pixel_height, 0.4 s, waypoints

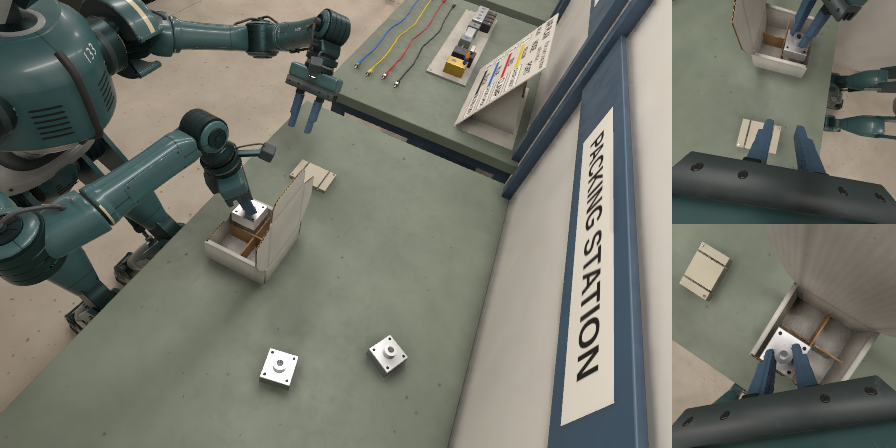R -76 654 571, 33 94 12, 34 0 -94, 23. L 14 583 761, -21 87 -45, -91 0 42, 30. Base. Camera 747, 12 76 63, 99 -16 0

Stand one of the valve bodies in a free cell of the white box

R248215056500500500477 L300123164500500500500 B500500500
